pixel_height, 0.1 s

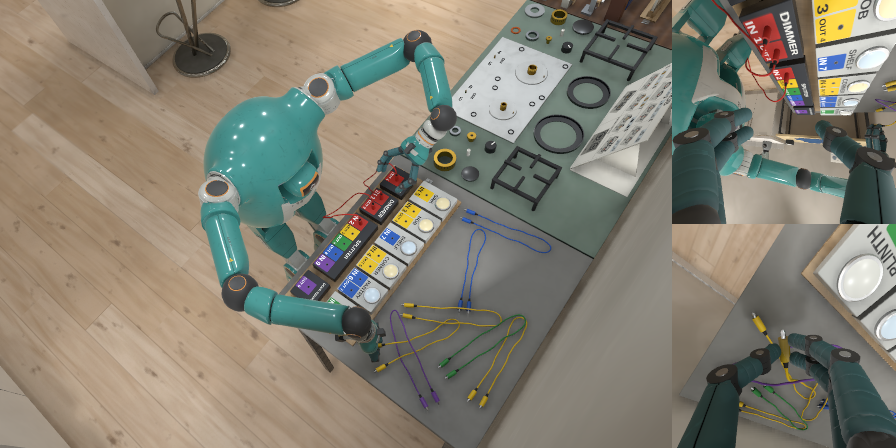R -77 1390 370, 13 99 3, -8 -1 100, 6, tips 0 -11 145, 12 12 146, -12 13 146. L -7 1279 842, -66 67 -34, 52 8 -85, 70, tips 0 44 146, 12 -43 147, -12 -43 147. Base. Camera 1475, -12 87 48, 99 13 0

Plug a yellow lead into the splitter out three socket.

R376334145511535486494t500515492i500487495m500488495 L390177197500500500501t500500500i500500500m500500500
